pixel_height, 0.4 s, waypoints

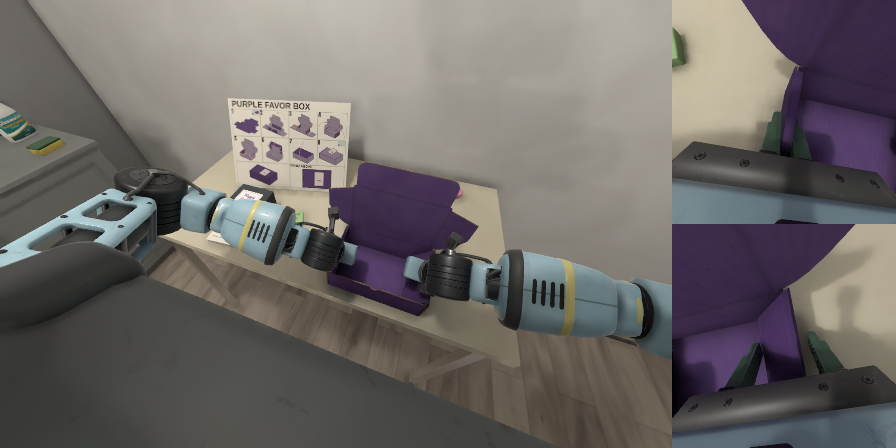R 223 534 282, 14 86 49, 94 4 -34, 63. L 18 540 364, 22 80 55, 93 0 -36, 9. Base. Head 20 50. Camera 573, 0 76 64, 100 0 0

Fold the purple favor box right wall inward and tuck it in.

R423273037510501492492 L341249024501500499497 B500500500
